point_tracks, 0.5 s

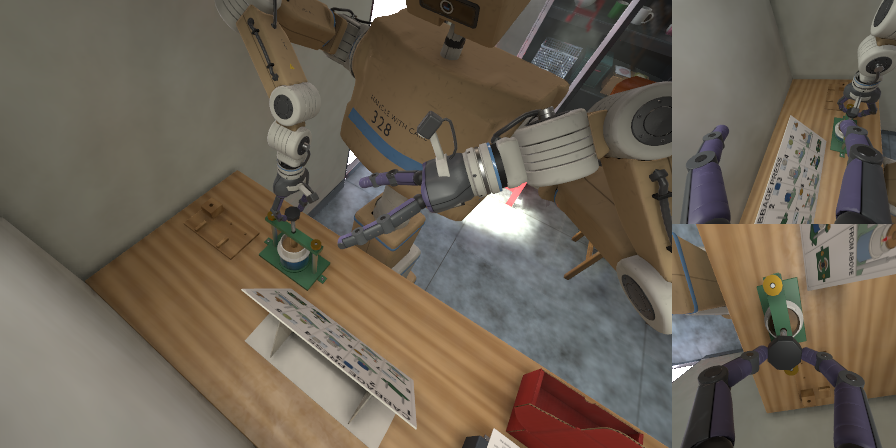R -112 -31 818, -9 59 80, -76 48 -44, 34, tips 0 -25 145, 0 26 146. L 33 -23 446, -86 24 45, 23 -59 77, 126, tips 0 75 146, 0 -74 147. Base. Camera 902, 9 -59 -81
0: (290.4, 178.5, 0.721)
1: (300.0, 206.2, 0.830)
2: (282.9, 216.0, 0.806)
3: (0.000, -0.025, 0.145)
4: (0.000, 0.026, 0.146)
10: (445.0, 180.6, 0.392)
11: (366.5, 181.4, 0.502)
12: (347.8, 239.2, 0.389)
13: (0.000, 0.075, 0.146)
14: (0.000, -0.074, 0.147)
base: (0.000, 0.000, 0.000)

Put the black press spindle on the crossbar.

0: (290.9, 181.3, 0.730)
1: (298.1, 209.7, 0.835)
2: (285.8, 216.8, 0.818)
3: (0.000, -0.001, 0.135)
4: (0.000, -0.011, 0.129)
10: (445.6, 180.3, 0.393)
11: (366.9, 181.2, 0.503)
12: (348.4, 238.9, 0.389)
